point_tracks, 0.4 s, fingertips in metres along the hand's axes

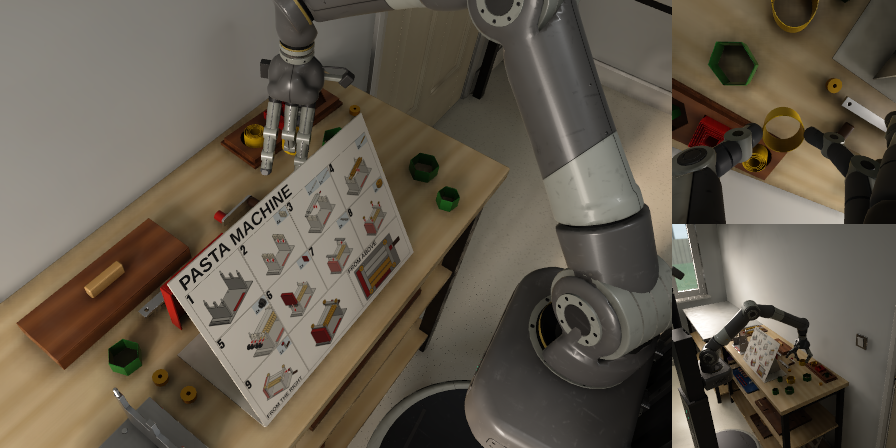R -78 -181 1156, -6 63 77, -16 76 -63, 49, tips 0 -38 176, 30 116 164, 0 34 178, -30 120 161. Base. Camera 915, 5 -61 -79
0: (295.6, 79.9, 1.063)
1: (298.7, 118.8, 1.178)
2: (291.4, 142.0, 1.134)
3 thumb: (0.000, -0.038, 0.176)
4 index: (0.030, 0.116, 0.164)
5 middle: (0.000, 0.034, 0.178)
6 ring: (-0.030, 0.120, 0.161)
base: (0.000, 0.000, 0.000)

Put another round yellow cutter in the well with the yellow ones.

0: (263.3, 58.9, 1.082)
1: (270.4, 101.9, 1.191)
2: (259.7, 118.4, 1.158)
3 thumb: (0.000, -0.036, 0.175)
4 index: (0.030, 0.116, 0.165)
5 middle: (0.000, 0.031, 0.177)
base: (0.000, 0.000, -0.001)
